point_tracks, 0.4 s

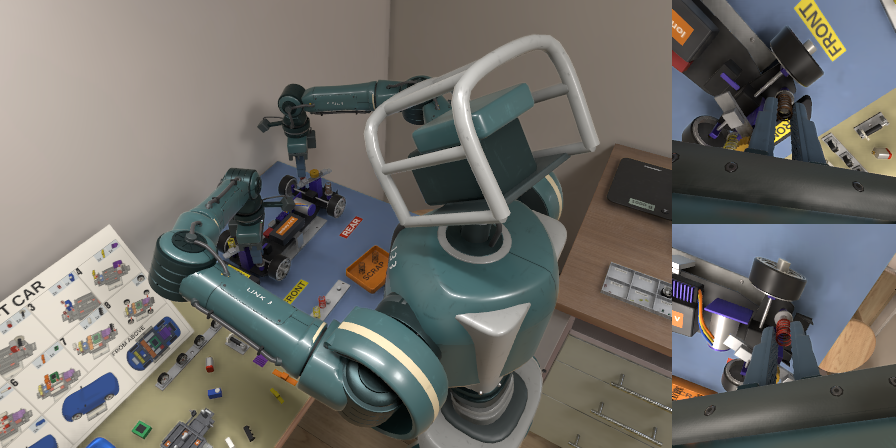R -92 -144 1319, 5 71 70, -4 -70 71, 15. L -177 69 1126, 4 71 71, 4 70 -71, 15. Base. Camera 938, -4 -71 -70
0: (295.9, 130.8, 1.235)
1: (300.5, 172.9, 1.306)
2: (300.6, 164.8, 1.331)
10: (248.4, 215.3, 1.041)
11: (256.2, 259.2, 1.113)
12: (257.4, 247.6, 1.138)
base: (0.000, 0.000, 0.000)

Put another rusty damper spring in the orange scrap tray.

0: (296.5, 135.7, 1.245)
1: (301.0, 175.4, 1.322)
2: (301.1, 170.7, 1.336)
10: (248.3, 215.5, 1.041)
11: (256.4, 256.8, 1.118)
12: (257.1, 250.2, 1.133)
